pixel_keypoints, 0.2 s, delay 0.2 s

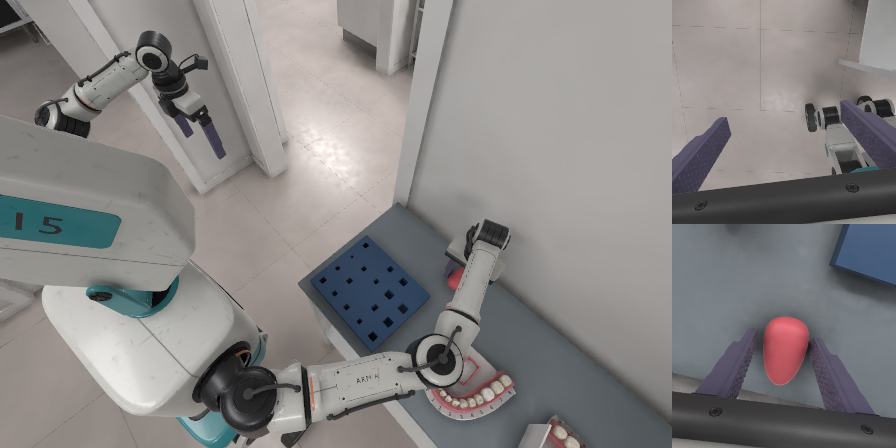R 348 159 935, 5 52 86, -75 -55 38, 62. L -362 -223 905, 5 51 86, 78 51 -35, 128. Base. Camera 1786, -5 -51 -86

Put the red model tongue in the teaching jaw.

R634556500631593503612573496 L348324500 B500500500
